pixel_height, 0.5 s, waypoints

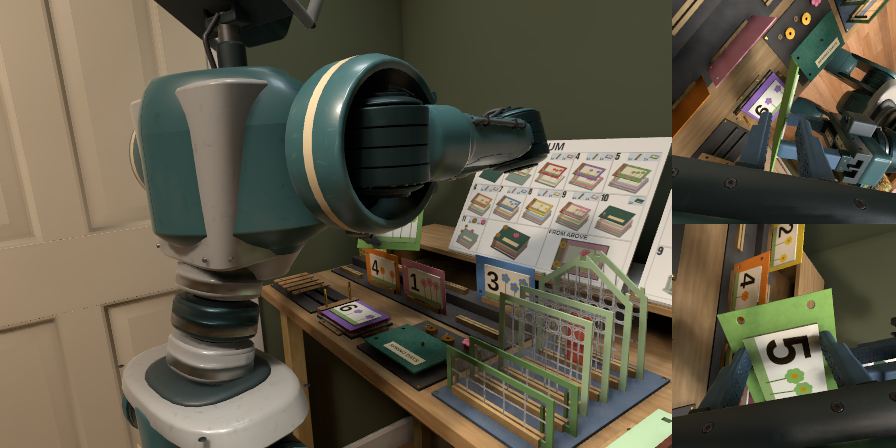R 78 204 953, 37 49 79, 21 -87 45, 71. L 134 153 976, -21 87 -45, -37 -49 -79, 26. Base. Camera 409, -2 20 98, 100 7 0

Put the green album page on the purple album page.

R369237177472519525490 L363206228522530484500 B500500500
